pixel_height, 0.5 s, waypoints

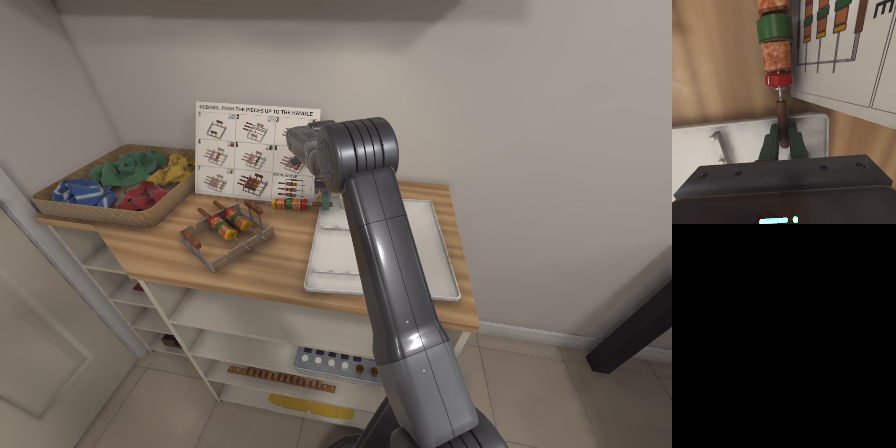R -31 528 747, 0 100 0, 10 0 99, 13. Base. Head 40 39. Camera 673, 0 63 78, 100 0 0

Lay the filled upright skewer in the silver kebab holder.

R324201155500500507487 B500500500 E500500
